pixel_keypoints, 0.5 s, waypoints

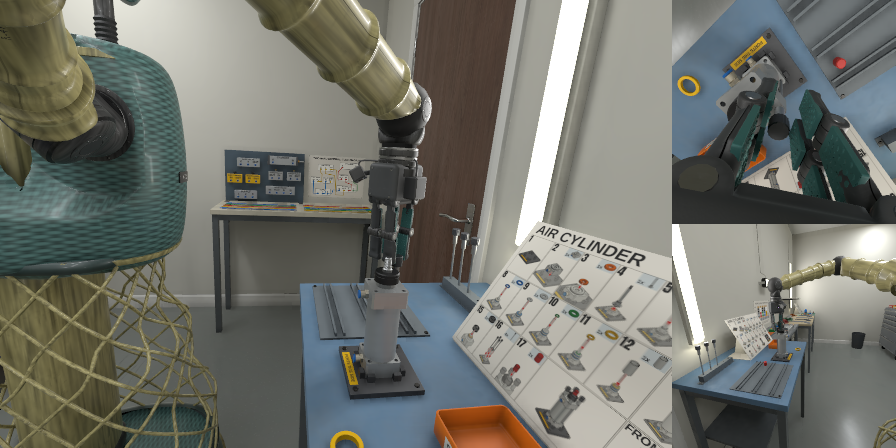R 94 43 540, -5 97 22, 72 -12 68, 24. Base. Camera 376, 6 -97 -22

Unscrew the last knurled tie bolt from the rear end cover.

R561434507543537513565534500 B500500500
